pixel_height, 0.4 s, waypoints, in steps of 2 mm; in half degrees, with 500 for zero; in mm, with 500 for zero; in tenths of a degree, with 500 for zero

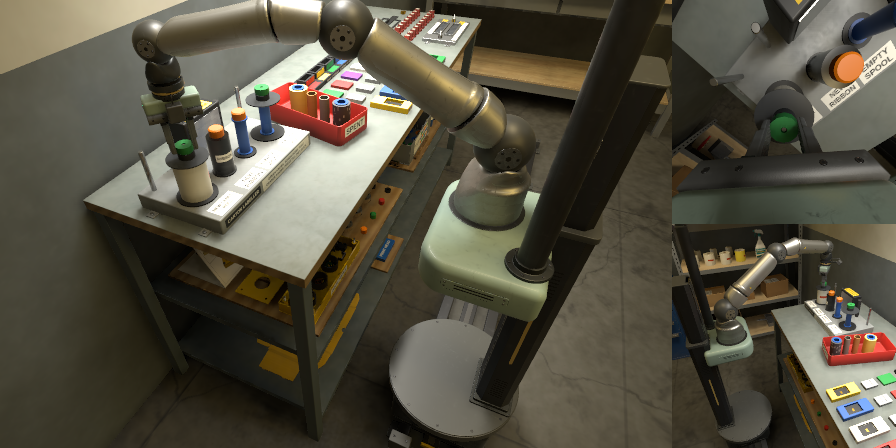R -345 503 829, 0 100 0, 90 0 44, 36. Base. Camera 1546, -1 67 74, 100 1 0

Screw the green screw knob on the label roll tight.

R183144521500500500518 B500500500
